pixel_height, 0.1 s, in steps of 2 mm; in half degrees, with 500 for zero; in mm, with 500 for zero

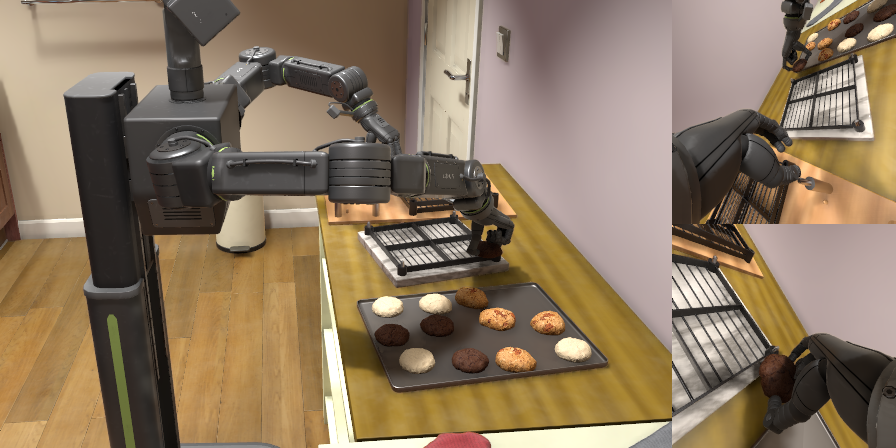R 290 631 1321, 0 100 0, 81 0 59, 32, tips 13 9 92, 13 71 93, 5 37 55, -8 34 50, -18 34 45. L 99 549 1616, 1 100 -1, -85 1 53, 26, tips 12 -20 104, 20 -58 105, 6 -58 105, -8 -34 55, -18 -33 50. Camera 1551, 0 39 92, 100 1 0

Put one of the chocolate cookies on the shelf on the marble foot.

R470238461500490500485t500504500i501494499m500500501r500500500l500500500 L376163499501502500501t500500500i500500500m500499500r500500500l500500499
